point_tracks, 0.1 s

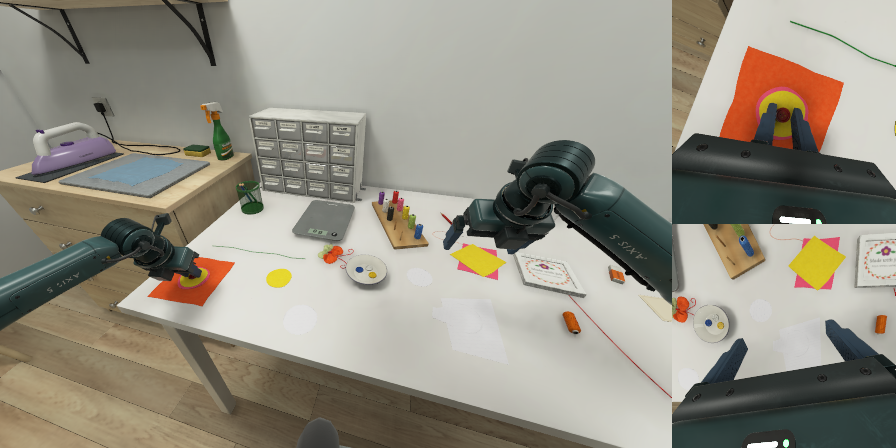R 282 41 490, 5 51 86, 99 6 -10, 110. L -375 125 645, 4 48 88, 100 4 -7, 22. Base. Camera 499, 0 -82 -58
0: (513.1, 210.6, 0.386)
1: (444.5, 241.8, 0.496)
2: (514.1, 246.5, 0.483)
10: (159.4, 254.3, 0.540)
11: (197.7, 271.8, 0.644)
12: (182.3, 270.9, 0.647)
base: (0.000, 0.000, 0.000)

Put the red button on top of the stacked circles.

10: (159.4, 254.4, 0.540)
11: (200.1, 272.0, 0.643)
12: (179.9, 270.8, 0.647)
